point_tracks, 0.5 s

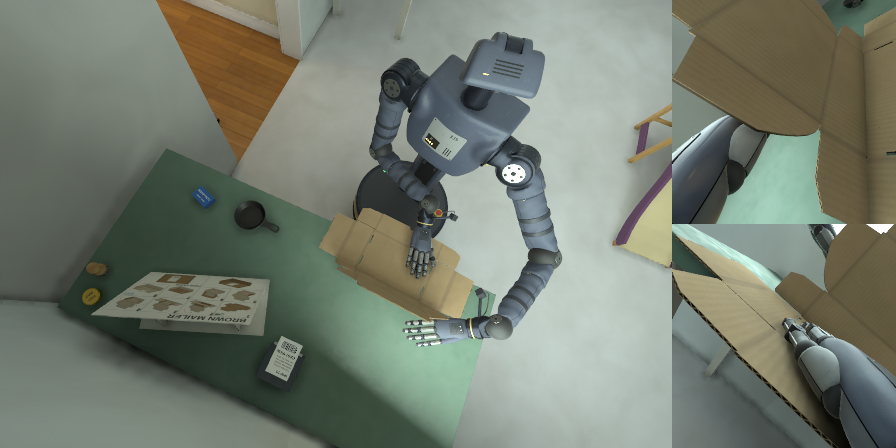R 325 133 1283, -12 66 74, -14 73 -67, 30, tips 56 103 75, 27 143 97, 4 154 102, -18 145 98, -40 122 86. L 315 341 1097, -33 29 90, 94 3 34, 29, tips 55 -104 74, 27 -143 97, 4 -153 102, -18 -145 98, -40 -123 85. Base. Camera 1981, 5 -28 -96
0: (427.1, 237.6, 1.194)
1: (416.9, 251.6, 1.300)
2: (417.4, 261.8, 1.266)
3: (0.056, 0.103, 0.075)
4: (0.027, 0.143, 0.097)
5: (0.004, 0.154, 0.102)
6: (-0.018, 0.145, 0.098)
7: (-0.040, 0.122, 0.086)
10: (451.3, 323.6, 0.989)
11: (434.2, 323.3, 1.105)
12: (421.9, 324.4, 1.089)
13: (0.055, -0.104, 0.074)
14: (0.027, -0.143, 0.097)
15: (0.004, -0.153, 0.102)
16: (-0.018, -0.145, 0.098)
17: (-0.040, -0.123, 0.085)
base: (0.000, 0.000, 0.000)

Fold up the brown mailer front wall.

0: (426.4, 239.2, 1.202)
1: (416.5, 253.0, 1.307)
2: (416.7, 260.3, 1.285)
3: (0.056, 0.104, 0.074)
4: (0.028, 0.139, 0.102)
5: (0.007, 0.147, 0.109)
6: (-0.015, 0.139, 0.104)
7: (-0.040, 0.121, 0.088)
10: (459.4, 292.4, 1.005)
11: (447.0, 295.0, 1.123)
12: (433.7, 295.7, 1.113)
13: (0.059, -0.103, 0.074)
15: (0.004, -0.154, 0.102)
16: (-0.018, -0.144, 0.098)
17: (-0.040, -0.122, 0.085)
